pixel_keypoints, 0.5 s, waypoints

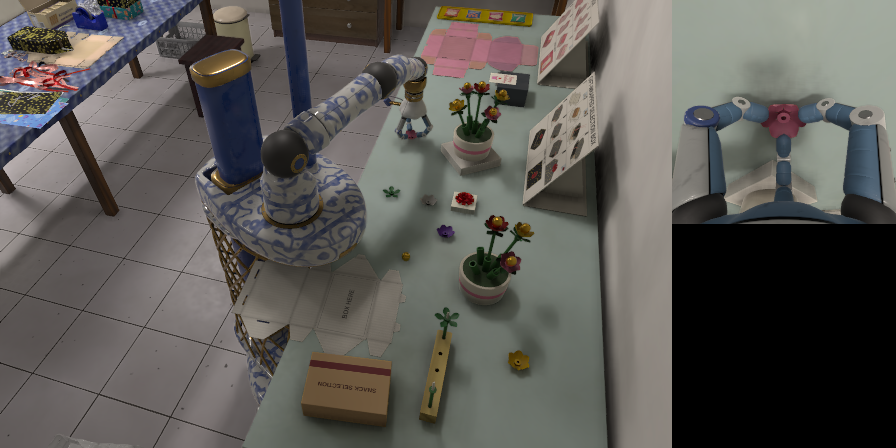R 262 -309 1797, 5 70 71, 80 -46 39, 36, tips 0 -27 133, 22 13 132, -22 12 132. Base. Camera 1085, -5 -71 -70

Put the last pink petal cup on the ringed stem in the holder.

R573324440566374444576368441t500503499i496498498m503499499 B500500500
